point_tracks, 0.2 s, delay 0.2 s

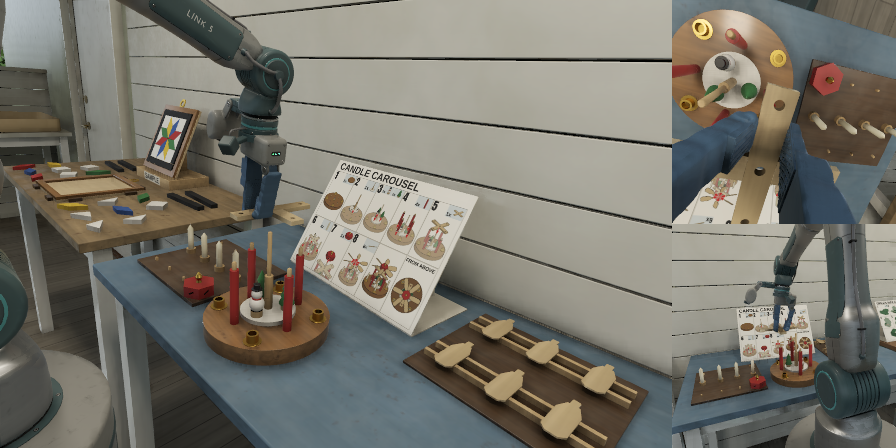R -160 -32 778, -17 89 42, -64 -42 64, 26. Base. Camera 442, 7 -95 -31
0: (256.7, 145.0, 0.728)
1: (257.5, 211.1, 0.763)
2: (245.3, 201.6, 0.793)
base: (0.000, 0.000, 0.000)

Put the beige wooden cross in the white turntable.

0: (251.9, 147.1, 0.654)
1: (251.2, 219.1, 0.691)
2: (241.9, 210.7, 0.716)
